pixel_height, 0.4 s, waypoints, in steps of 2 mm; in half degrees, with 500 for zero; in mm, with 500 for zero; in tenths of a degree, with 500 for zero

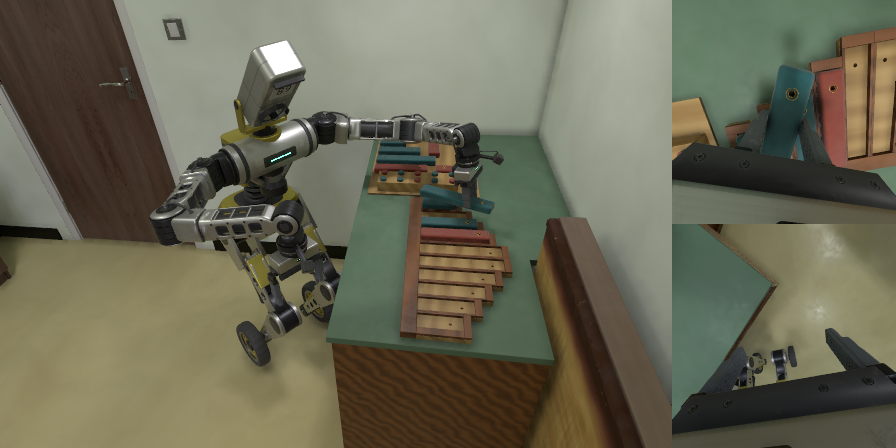R -141 753 763, 0 100 0, -77 0 -64, 110. L 359 772 1126, 14 99 -10, -55 0 -84, 43. Base. Camera 1652, -4 60 80, 100 7 0

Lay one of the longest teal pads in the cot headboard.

R299287449500500500500 L477224436500460500490 B500500500
